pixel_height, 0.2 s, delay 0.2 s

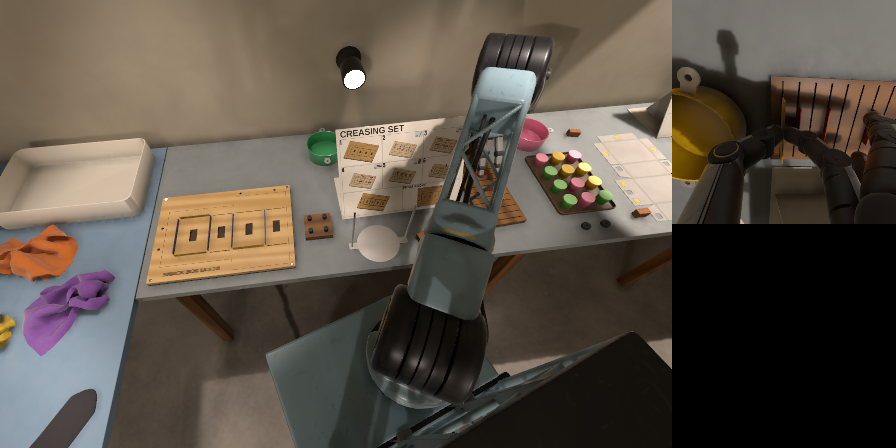R 517 858 890, 1 100 -5, 18 -5 -98, 0, tips 0 -12 175, 30 108 169, 0 8 177, -30 108 170. Base. Head -25 56. Camera 922, 0 83 55, 100 0 0

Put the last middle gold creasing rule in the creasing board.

R475150074500500500500t500511496i500489506m500485494r500491504 B500500500
